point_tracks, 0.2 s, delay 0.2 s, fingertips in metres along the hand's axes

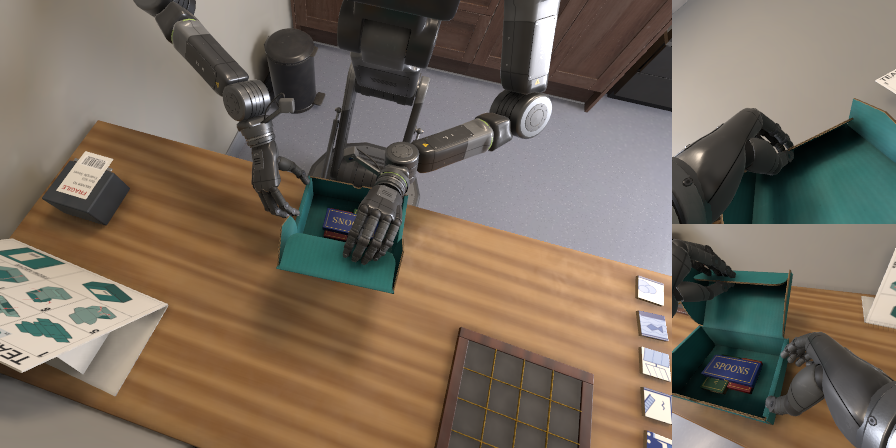R -83 -62 771, 57 46 68, -29 89 -35, 65, tips 15 6 124, 21 86 126, 4 86 125, -12 87 122, -27 89 109. L 28 49 623, -42 90 5, 9 -2 100, 0, tips 16 -40 124, 22 -54 126, 4 -56 126, -13 -56 123, -27 -55 109. Base. Camera 1590, 1 -41 -91
0: (258.6, 164.0, 0.689)
1: (303.7, 178.8, 0.786)
2: (291.1, 211.8, 0.756)
3 thumb: (0.015, 0.006, 0.124)
4 index: (0.021, 0.086, 0.126)
5 middle: (0.004, 0.086, 0.125)
6 ring: (-0.012, 0.087, 0.122)
7 little: (-0.027, 0.089, 0.109)
10: (379.6, 189.3, 0.617)
11: (351.0, 249.6, 0.633)
12: (350.6, 250.7, 0.613)
13 thumb: (0.016, -0.040, 0.124)
14 index: (0.022, -0.054, 0.126)
15 middle: (0.004, -0.056, 0.126)
16 ring: (-0.013, -0.056, 0.123)
17 little: (-0.027, -0.055, 0.109)
base: (0.000, 0.000, 0.000)

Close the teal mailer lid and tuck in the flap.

0: (261.0, 164.7, 0.698)
1: (304.5, 180.9, 0.795)
2: (292.6, 211.6, 0.765)
3 thumb: (0.007, 0.010, 0.124)
10: (388.3, 154.2, 0.556)
11: (357.4, 218.1, 0.601)
12: (356.7, 221.0, 0.581)
13 thumb: (0.018, -0.053, 0.119)
14 index: (0.021, -0.047, 0.123)
15 middle: (0.004, -0.052, 0.123)
16 ring: (-0.013, -0.053, 0.121)
17 little: (-0.028, -0.055, 0.108)
